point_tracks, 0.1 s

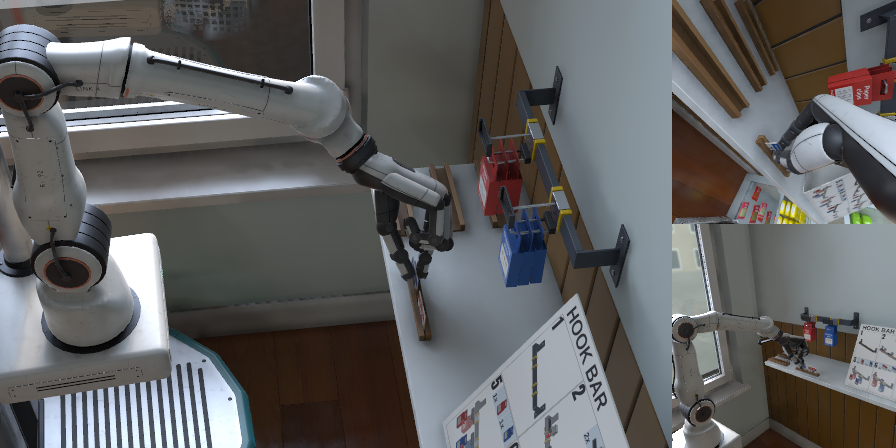R 122 66 1631, 7 97 24, 99 -9 7, 0, tips 22 55 177, 23 76 179, 9 62 106, -14 57 94, -30 56 85. Base. Camera 2085, -1 -69 -72
0: (410.4, 189.8, 1.602)
1: (407.9, 266.3, 1.631)
2: (420.8, 265.2, 1.632)
3: (0.022, 0.055, 0.177)
4: (0.023, 0.076, 0.179)
5: (0.009, 0.062, 0.106)
6: (-0.014, 0.057, 0.094)
7: (-0.030, 0.056, 0.085)
base: (0.000, 0.000, 0.000)

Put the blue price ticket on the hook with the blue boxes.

0: (410.9, 182.0, 1.591)
1: (408.3, 259.3, 1.619)
2: (421.5, 258.1, 1.621)
3: (0.022, 0.057, 0.177)
4: (0.024, 0.072, 0.178)
5: (0.009, 0.062, 0.105)
6: (-0.014, 0.057, 0.093)
